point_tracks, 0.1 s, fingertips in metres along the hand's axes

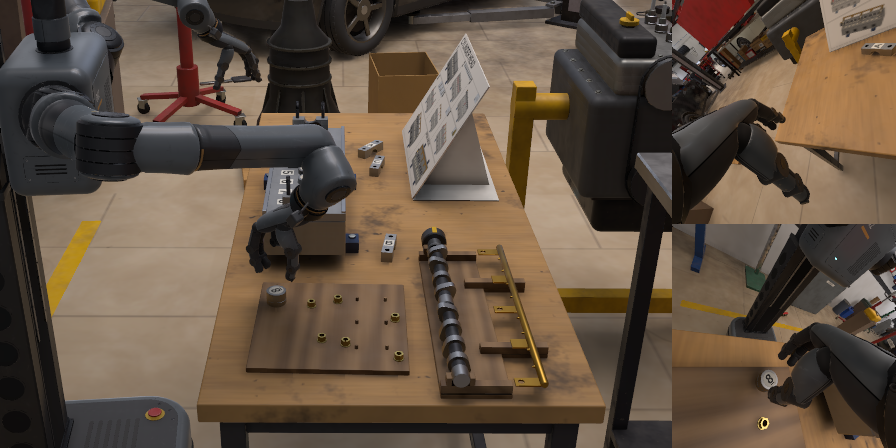R -104 76 1595, 0 89 45, -81 -26 52, 45, tips 17 16 124, 26 77 125, 6 77 125, -13 40 66. L -253 -365 2336, -1 89 45, -77 28 -57, 96, tips 17 13 122, 29 -106 123, 6 -107 125, -18 -107 121. Base. Camera 865, 0 -89 -45
0: (272.9, 204.4, 1.541)
1: (289.6, 272.1, 1.578)
2: (260.5, 261.4, 1.612)
3 thumb: (0.017, 0.016, 0.124)
4 index: (0.026, 0.077, 0.125)
5 middle: (0.006, 0.077, 0.125)
6 ring: (-0.013, 0.040, 0.066)
10: (233.9, 33.0, 2.282)
11: (216.5, 83.9, 2.302)
12: (254.5, 75.2, 2.369)
13 thumb: (0.017, 0.013, 0.122)
14 index: (0.029, -0.106, 0.123)
15 middle: (0.006, -0.107, 0.125)
16 ring: (-0.018, -0.107, 0.121)
base: (0.000, 0.000, 0.000)

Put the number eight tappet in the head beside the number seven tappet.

0: (273.0, 206.3, 1.542)
1: (289.3, 273.8, 1.580)
2: (259.7, 263.3, 1.611)
4 index: (0.027, 0.077, 0.125)
10: (233.7, 33.0, 2.282)
11: (216.4, 83.9, 2.303)
12: (254.4, 75.2, 2.369)
